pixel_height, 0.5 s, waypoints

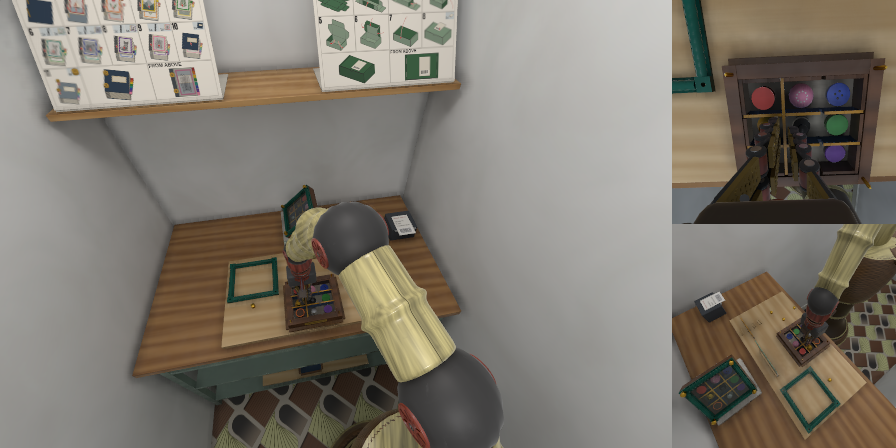R -110 911 470, 0 100 0, 98 1 19, 10. Base. Camera 988, 0 74 67, 100 0 0

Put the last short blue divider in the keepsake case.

R316279105500539499506 B500500500
